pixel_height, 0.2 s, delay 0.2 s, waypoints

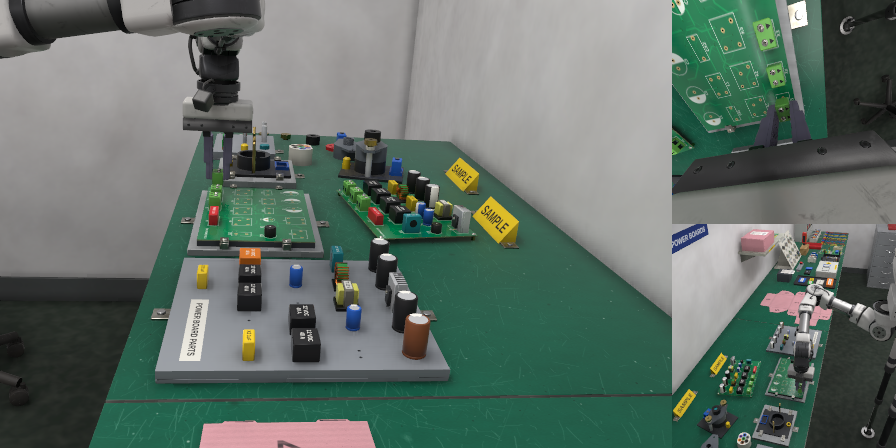R -180 300 1058, 0 100 0, -99 0 -12, 17. Base. Camera 342, 2 34 94, 100 -7 0

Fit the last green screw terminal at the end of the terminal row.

R217174036500499500483 B500501500
